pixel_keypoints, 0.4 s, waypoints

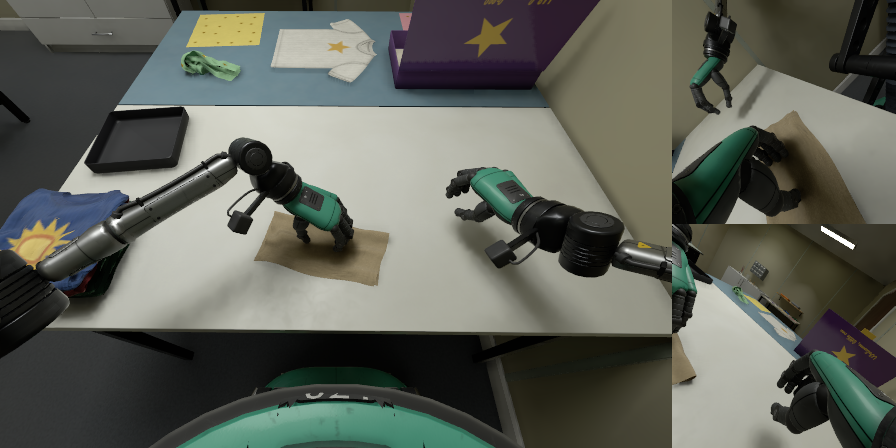R 232 -41 545, -17 15 97, -29 -95 10, 21, tips 15 29 124, 21 65 125, 4 65 125, -13 66 122, -27 67 109. L -29 35 568, 1 54 84, -98 -18 12, 47, tips 15 -16 125, 21 -78 126, 4 -78 126, -13 -79 122, -28 -81 109. Base. Head 0 51. Camera 1298, 0 -54 -84

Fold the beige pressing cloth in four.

R665440500623483499615449500t500500500i500500500m500500500r500500500l500501500 L480476517t500500500m500500500r500501500l500500500 B500500500 E500500
